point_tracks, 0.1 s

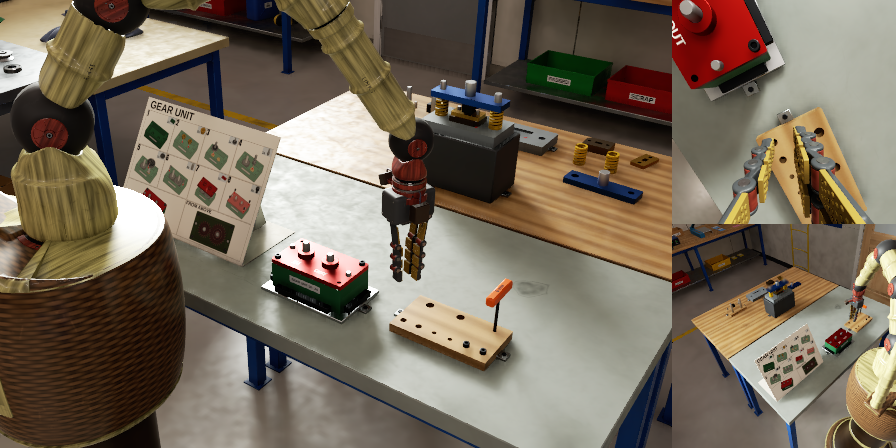R 136 89 1575, 0 87 50, 86 -26 44, 22. Base. Camera 981, 0 -87 -50
0: (406.7, 215.0, 1.515)
1: (395.3, 271.1, 1.566)
2: (412.9, 265.1, 1.584)
base: (0.000, 0.000, 0.000)

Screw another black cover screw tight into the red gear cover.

0: (421.7, 226.1, 1.496)
1: (413.4, 284.8, 1.540)
2: (423.4, 274.7, 1.571)
